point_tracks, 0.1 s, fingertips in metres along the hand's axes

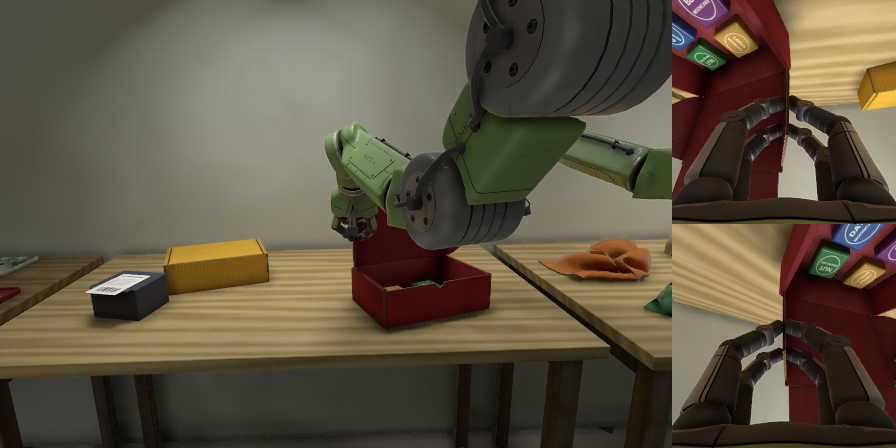R 305 -19 970, -39 57 72, -78 21 -59, 0, tips 18 -6 146, 18 7 145, -18 7 146, -18 -6 145. L 44 12 903, 7 54 84, -99 -4 11, 0, tips 19 8 147, 18 -5 145, -18 -6 146, -18 7 146. Base. Camera 402, -3 -97 -23
0: (498.4, 182.3, 0.883)
1: (466.5, 214.2, 0.976)
2: (461.4, 215.8, 0.964)
3 thumb: (0.018, -0.006, 0.146)
4 index: (0.018, 0.007, 0.145)
5 middle: (-0.018, 0.007, 0.146)
6 ring: (-0.018, -0.006, 0.145)
10: (353.3, 196.2, 0.802)
11: (350.7, 228.4, 0.904)
12: (359.7, 228.8, 0.902)
13 thumb: (0.019, 0.008, 0.147)
14 index: (0.018, -0.005, 0.145)
15 middle: (-0.018, -0.006, 0.146)
16 ring: (-0.018, 0.007, 0.146)
base: (0.000, 0.000, 0.000)

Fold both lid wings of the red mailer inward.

0: (493.9, 190.9, 0.871)
1: (465.4, 220.2, 0.970)
2: (459.2, 221.6, 0.961)
3 thumb: (0.019, 0.010, 0.138)
4 index: (0.018, -0.014, 0.134)
5 middle: (-0.018, -0.015, 0.134)
6 ring: (-0.018, 0.014, 0.134)
10: (365.1, 200.6, 0.797)
11: (355.3, 230.6, 0.901)
12: (364.4, 230.5, 0.901)
13 thumb: (0.019, -0.009, 0.138)
14 index: (0.018, 0.014, 0.135)
15 middle: (-0.018, 0.016, 0.134)
16 ring: (-0.018, -0.014, 0.135)
